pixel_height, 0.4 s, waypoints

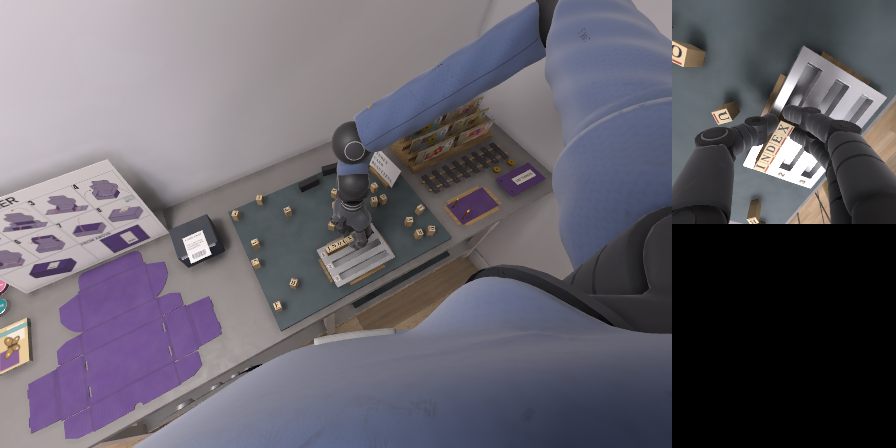R 43 842 427, 2 100 -4, 79 -4 -61, 8, tips 0 -18 176, 15 8 177, -15 17 178. Head -19 60. Camera 897, 0 87 49, 100 0 0

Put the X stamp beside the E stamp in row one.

R350236055500500500503t500498500i500502500m500502500 E500499
